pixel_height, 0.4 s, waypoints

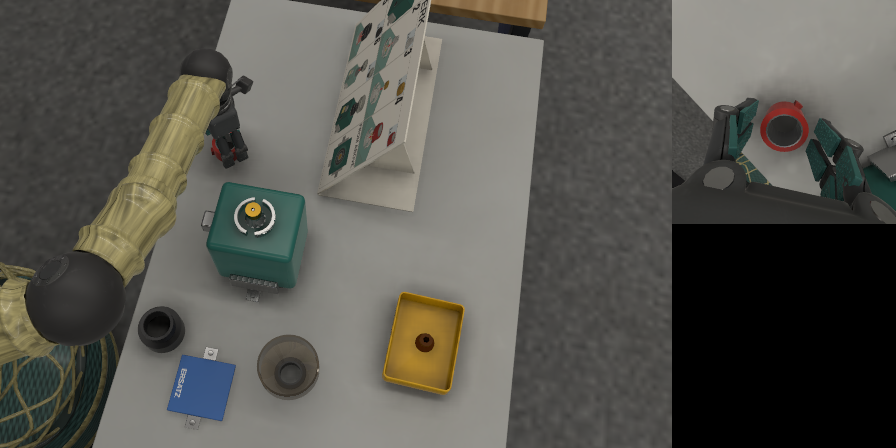R -215 1239 699, 0 100 0, 49 0 -87, 74. Camera 1275, 0 92 39, 100 0 0

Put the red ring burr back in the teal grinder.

R225141037500500500473
